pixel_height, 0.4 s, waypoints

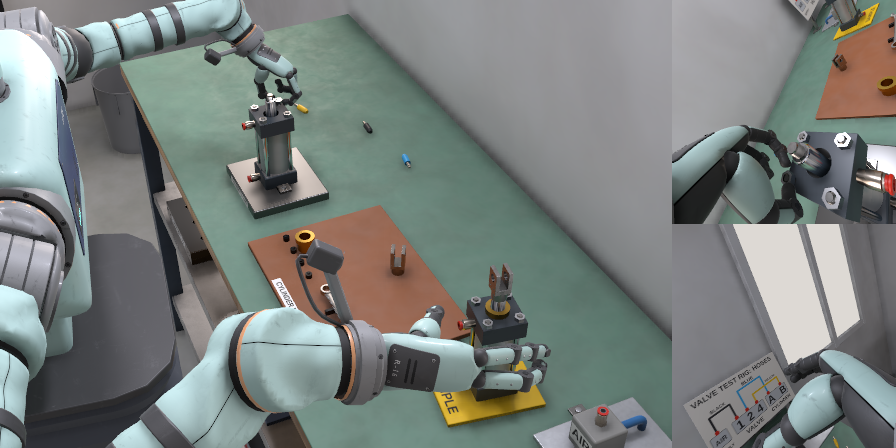R 112 575 566, 56 39 73, 80 -4 -59, 81, tips 13 -10 103, 18 89 104, 3 90 105. L -127 901 1494, 1 100 1, -98 1 19, 8, tips 12 -25 90, 21 -52 91, 6 -38 59. Base. Camera 1066, -2 62 78, 100 3 0

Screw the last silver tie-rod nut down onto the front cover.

R484334491 L279102165500500500502t503501500i495497500m500502504
